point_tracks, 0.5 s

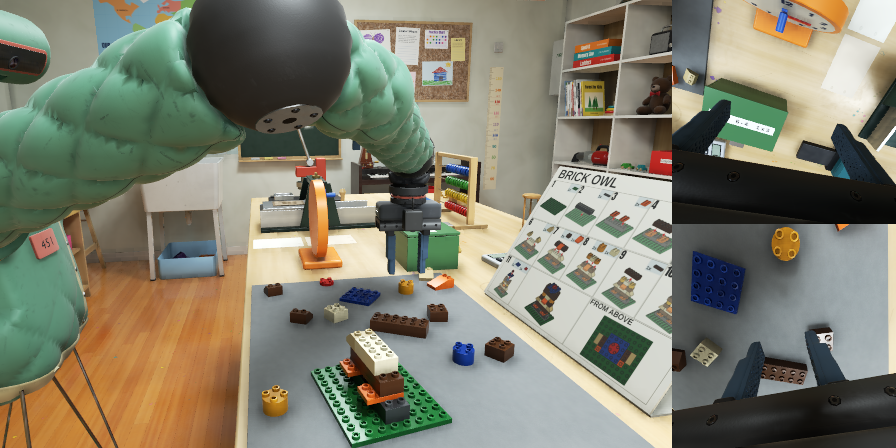R 130 79 844, 1 98 21, 100 -2 8, 45. L 71 -202 1190, 1 98 22, -26 -21 94, 110. Camera 358, -1 -98 -22
0: (407.1, 201.7, 0.819)
1: (387.9, 266.1, 0.842)
2: (422.6, 265.0, 0.847)
10: (362.4, 98.1, 1.163)
11: (354.8, 144.5, 1.251)
12: (370.4, 147.0, 1.128)

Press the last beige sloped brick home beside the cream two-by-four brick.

0: (422.8, 204.0, 0.957)
1: (405.7, 258.7, 0.985)
2: (436.3, 258.9, 0.981)
10: (362.3, 98.3, 1.164)
11: (354.7, 144.6, 1.252)
12: (370.4, 147.1, 1.129)
